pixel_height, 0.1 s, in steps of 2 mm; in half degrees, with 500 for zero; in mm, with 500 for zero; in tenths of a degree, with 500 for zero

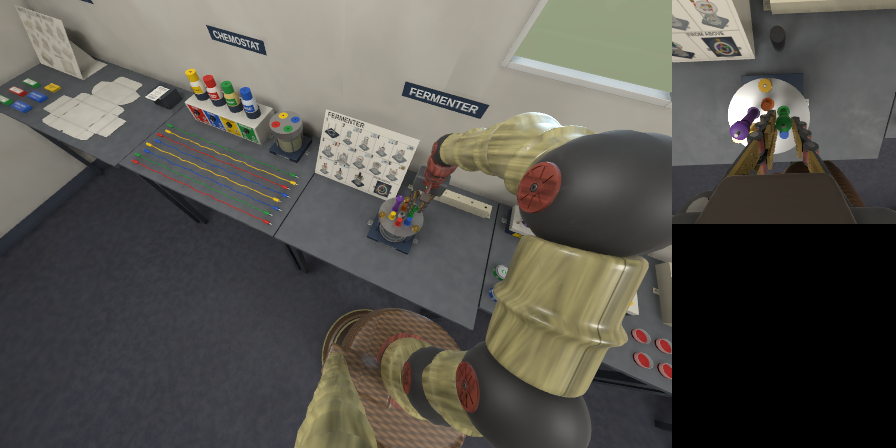R 289 720 419, 0 100 -1, 90 0 -43, 24. Base. Camera 1722, 0 90 44, 100 0 0

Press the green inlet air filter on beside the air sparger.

R414206499500500500486 B500500500
